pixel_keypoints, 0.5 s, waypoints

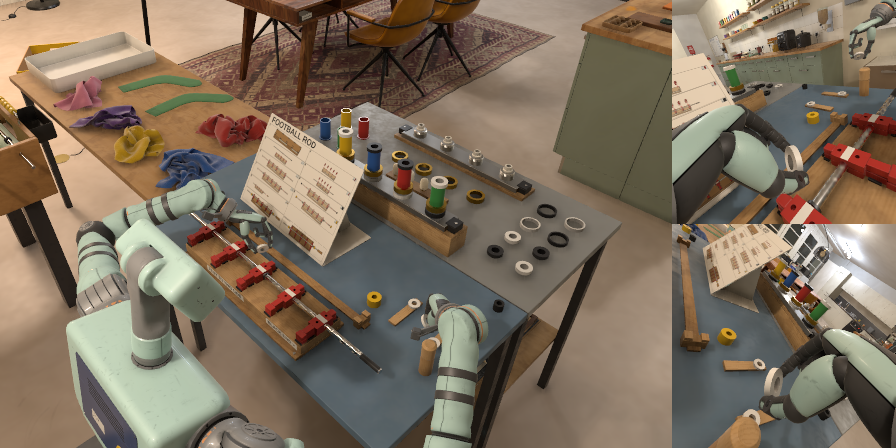R 204 214 1233, -15 57 81, 6 -81 58, 16, tips 13 19 104, 13 56 105, 5 37 53. L -189 58 1428, 32 94 14, -93 34 -11, 15, tips 13 -19 104, 13 -56 105, 5 -38 53. Base. Camera 1089, 0 -77 -64

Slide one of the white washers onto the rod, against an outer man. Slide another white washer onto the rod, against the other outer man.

R608606499591650503591637495t501511497i501489497m500500500 L411467498424535499431531498t501489497i501510497m500500501 B500529500
